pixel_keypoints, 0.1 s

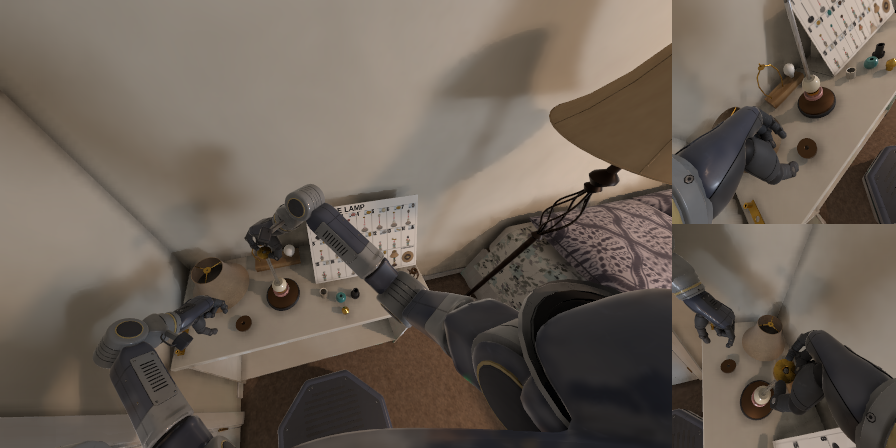R -200 86 630, -13 80 58, -89 -35 29, 20, tips 17 23 107, 17 70 108, 6 45 63, -10 42 57, -22 41 52. L -344 283 660, 20 65 73, -20 76 -62, 26, tips 15 -18 124, 15 -76 126, 6 -44 74, -10 -40 66, -21 -39 60. Base. Camera 832, 0 -64 -77

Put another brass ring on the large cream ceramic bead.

R428499529433551524427547517t500504499i500495498m500500501r500499501l501499500 L356618500380652504386632496t500500500i500500500m500500499r500500500l500500500 B500500500
